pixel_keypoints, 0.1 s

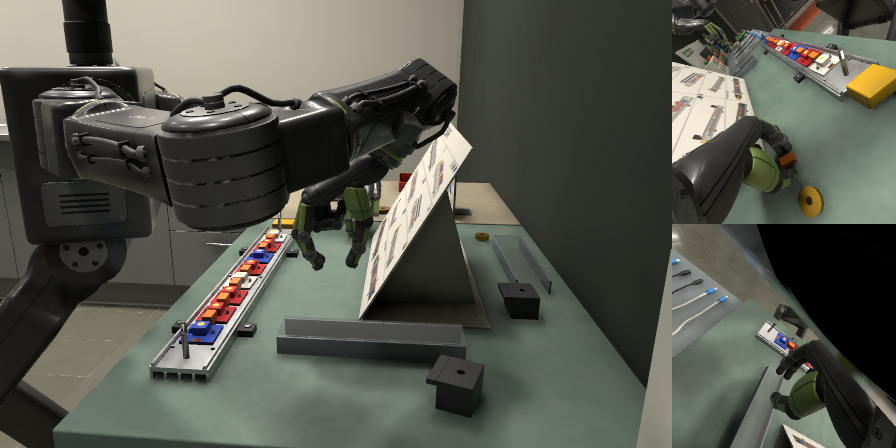R -2 42 680, 3 96 27, -99 -1 12, 26, tips 15 26 124, 24 67 126, 6 67 125, -10 40 66, -21 39 59. L 46 11 1240, 0 96 27, 21 -27 94, 25, tips 15 -27 125, 24 -67 125, 6 -67 126, -10 -40 66, -21 -39 59. Base. Camera 368, 0 -96 -28

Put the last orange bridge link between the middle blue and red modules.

R495406500518548500478548501t500500500i500500500m500500500r500500500l500500500 L519428500521502495518508504t500494500i500505500m500506500r500500500l500500500 B500500500
